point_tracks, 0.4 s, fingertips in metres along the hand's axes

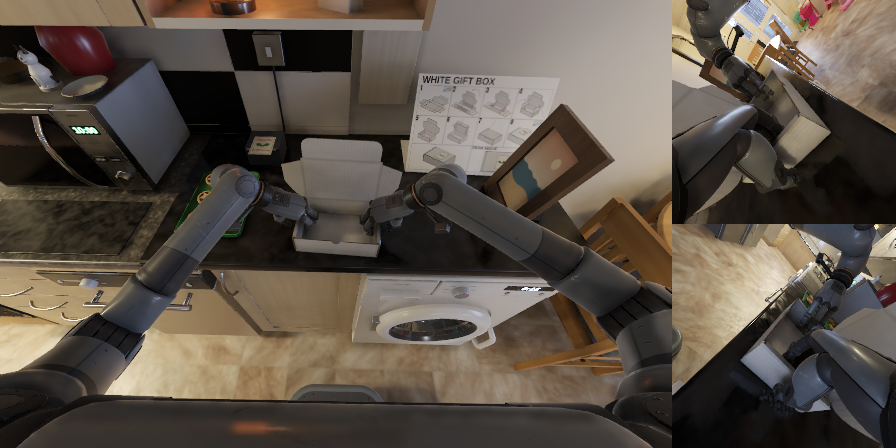R 117 16 677, -3 49 87, -100 -5 -1, 19, tips 16 32 122, 25 67 124, 6 67 124, -13 42 58. L -105 -1 695, 10 37 92, -99 -3 11, 42, tips 17 -18 124, 26 -76 125, 6 -76 124, -13 -41 71. Base. Head 1 52. Camera 589, 0 -61 -79
0: (387.3, 204.7, 0.573)
1: (384.8, 229.4, 0.677)
2: (370.6, 228.6, 0.677)
3 thumb: (0.016, 0.032, 0.122)
4 index: (0.025, 0.067, 0.124)
5 middle: (0.006, 0.067, 0.124)
6 ring: (-0.013, 0.042, 0.058)
10: (285.7, 203.6, 0.584)
11: (287.0, 222.3, 0.699)
12: (308.5, 222.9, 0.692)
13 thumb: (0.017, -0.018, 0.124)
14 index: (0.026, -0.076, 0.125)
15 middle: (0.006, -0.076, 0.124)
16 ring: (-0.013, -0.041, 0.071)
base: (0.000, 0.000, 0.000)
head: (0.014, 0.914)

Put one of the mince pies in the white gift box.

0: (397.3, 185.0, 0.522)
1: (395.8, 218.1, 0.623)
2: (373.8, 214.5, 0.625)
3 thumb: (0.016, 0.021, 0.123)
4 index: (0.026, 0.073, 0.124)
5 middle: (0.006, 0.073, 0.125)
6 ring: (-0.013, 0.041, 0.066)
10: (280.2, 185.8, 0.526)
11: (279.1, 210.1, 0.638)
12: (302.9, 208.7, 0.638)
16 ring: (-0.013, -0.041, 0.069)
base: (0.000, 0.000, -0.001)
